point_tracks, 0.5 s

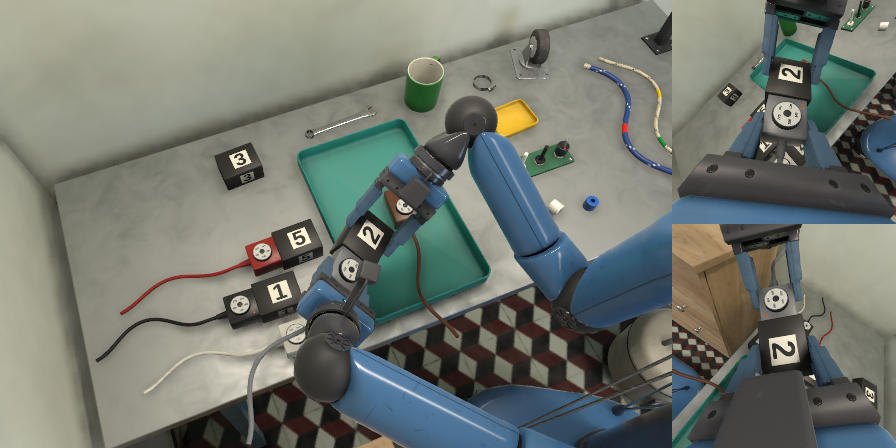R 55 14 908, -64 73 25, -77 -61 -16, 65. L 9 83 866, 9 -35 93, 77 62 16, 55. Camera 1033, 0 -48 -88
0: (422.4, 173.8, 0.878)
1: (391.2, 248.3, 0.915)
2: (349.7, 214.9, 0.902)
10: (333.9, 320.1, 0.754)
11: (360.2, 294.2, 0.872)
12: (321.6, 264.0, 0.860)

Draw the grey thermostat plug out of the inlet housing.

0: (422.8, 173.5, 0.878)
1: (388.9, 246.0, 0.914)
2: (352.4, 216.4, 0.902)
10: (321.1, 343.6, 0.732)
11: (347.0, 311.7, 0.849)
12: (312.5, 285.1, 0.838)
